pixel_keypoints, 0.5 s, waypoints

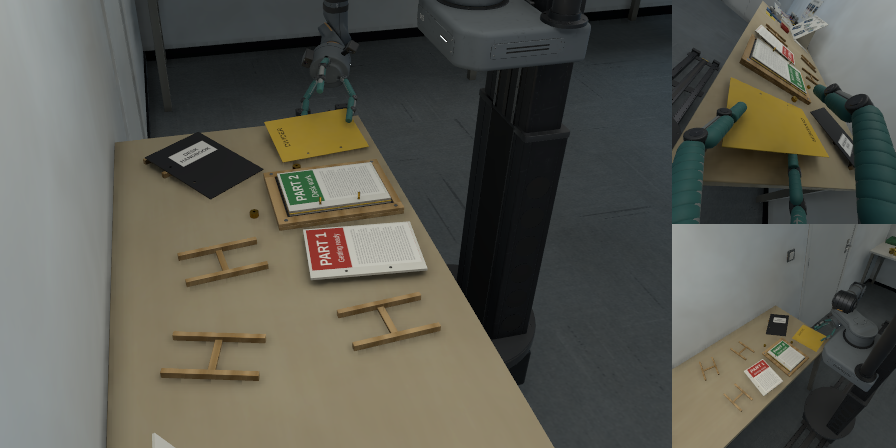R -28 -270 1691, -8 78 -62, -14 -62 -77, 112. Base. Camera 814, 0 -82 -58

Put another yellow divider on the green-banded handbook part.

R483279507485344491468301517
